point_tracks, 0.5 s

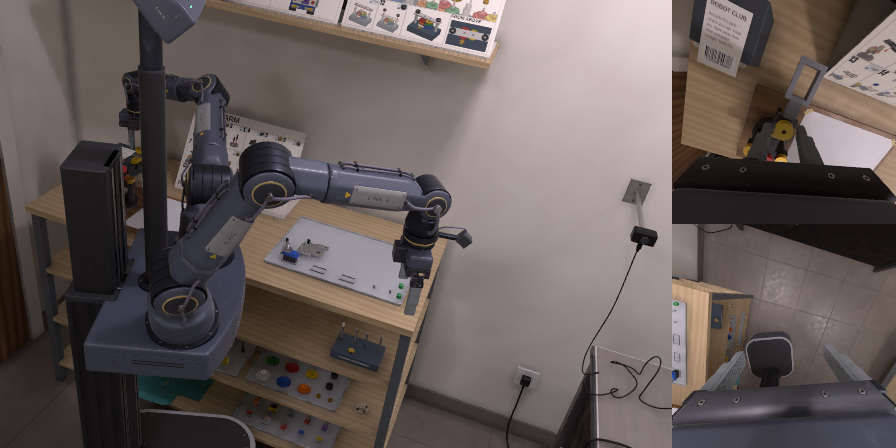R 147 138 1299, -13 84 52, 1 53 -85, 110. L -650 -255 2079, -13 84 52, 99 14 1, 34. Base. Camera 1136, 13 -84 -52
0: (417.5, 241.5, 1.237)
1: (403.0, 271.0, 1.354)
2: (409.5, 309.9, 1.244)
10: (137.1, 111.7, 2.017)
11: (146.5, 146.9, 2.079)
12: (130.3, 144.5, 2.079)
base: (0.000, 0.000, 0.000)

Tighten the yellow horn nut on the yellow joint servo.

0: (417.6, 241.4, 1.237)
1: (403.1, 270.9, 1.354)
2: (409.6, 309.8, 1.244)
10: (137.1, 111.7, 2.017)
11: (144.7, 143.4, 2.099)
12: (131.9, 148.0, 2.059)
